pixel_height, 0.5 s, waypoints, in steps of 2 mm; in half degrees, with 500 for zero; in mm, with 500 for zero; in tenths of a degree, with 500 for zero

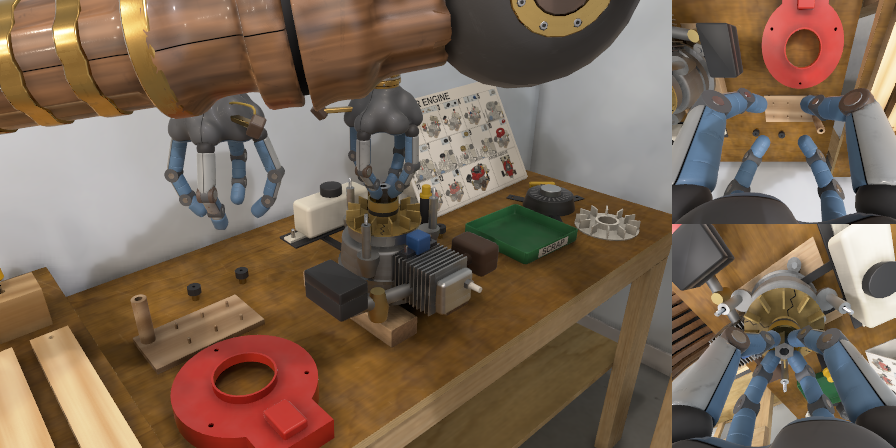R 69 396 938, 0 100 0, 61 0 79, 22, tips 0 -20 180, 21 0 180, -1 21 180, -21 0 180. L -173 344 759, 0 100 0, -12 0 -99, 65, tips 0 42 179, 43 0 179, 0 -43 179, -42 0 179. Base. Camera 1373, -2 45 89, 100 4 0

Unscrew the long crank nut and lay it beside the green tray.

R382185488501421500482t500524483i464500474m501466474r534500475 L228204514500500500501t500500500i500500500m500500500r500500500 B500500500
